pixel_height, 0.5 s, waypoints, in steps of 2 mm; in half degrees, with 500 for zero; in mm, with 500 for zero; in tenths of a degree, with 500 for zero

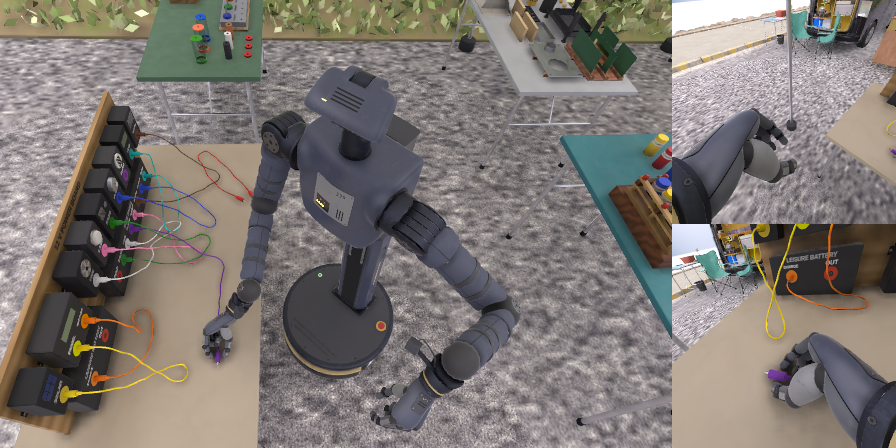R -291 1264 365, 6 71 -71, -100 0 -9, 14, tips 15 27 124, 15 67 125, 6 44 74, -10 40 66, -21 39 59. L 148 943 166, -49 85 19, 36 0 93, 14, tips 15 -26 125, 15 -67 125, 7 -43 74, -10 -40 66, -21 -39 60. Base. Camera 2057, 5 82 56, 100 -6 0

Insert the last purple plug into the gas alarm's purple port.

R217353396500500500495t500503500i500495500m500500500r500500500l500500500 L377404557500500500499t500500500i500500500m500500500r500500500l501500499 B500500500
